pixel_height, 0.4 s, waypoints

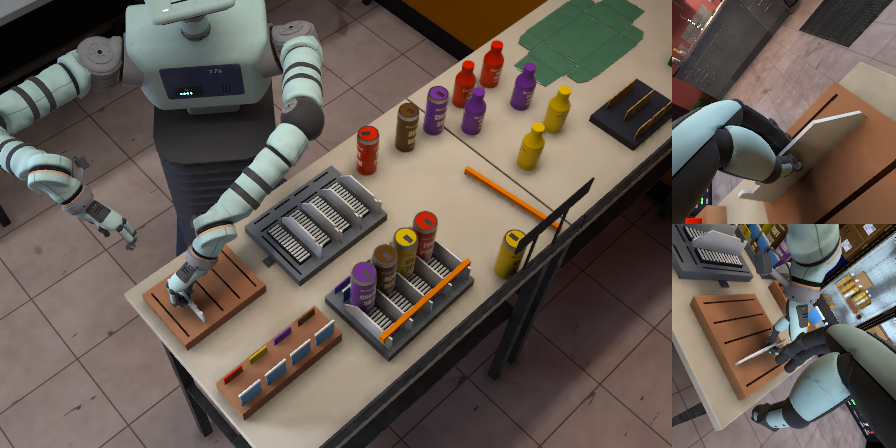R -451 1329 876, 0 100 0, 90 0 -43, 46, tips 13 10 104, 20 68 105, 5 69 105. L -321 1448 805, 0 100 0, 74 0 67, 0, tips 14 -35 104, 18 -47 105, 4 -47 105. Base. Camera 1511, 0 82 57, 100 0 0

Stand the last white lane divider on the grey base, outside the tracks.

R117237182500500500501t500500500i500500500m500501500 L184289088t500485494i499508497m500507497 B500500500
